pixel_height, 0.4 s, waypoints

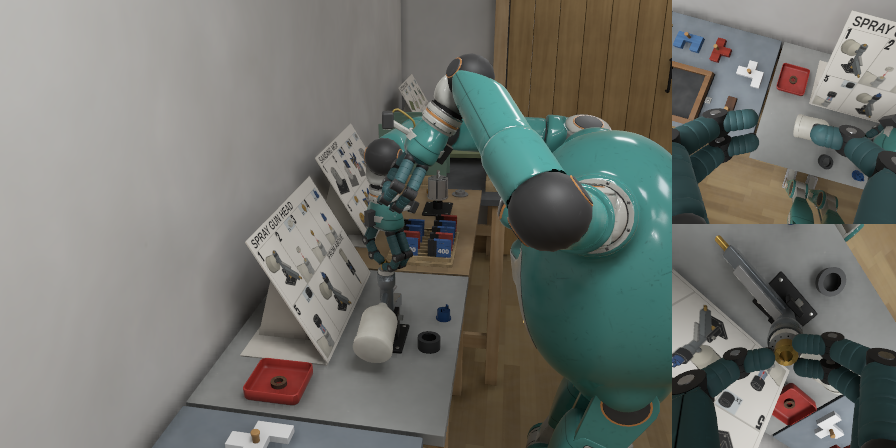R 73 567 1181, -1 100 0, 57 1 -82, 14, tips 0 -16 129, 12 15 130, -12 15 130. L 61 351 975, -57 82 3, 3 -1 100, 42, tips 0 31 129, 12 -29 130, -12 -29 130. Base. Camera 739, -2 37 93, 100 5 0

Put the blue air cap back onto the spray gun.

R384265171500522500486t500516489i500485491m500485492 L383200388500500500499t500501500i500501500m500500500 B500500500
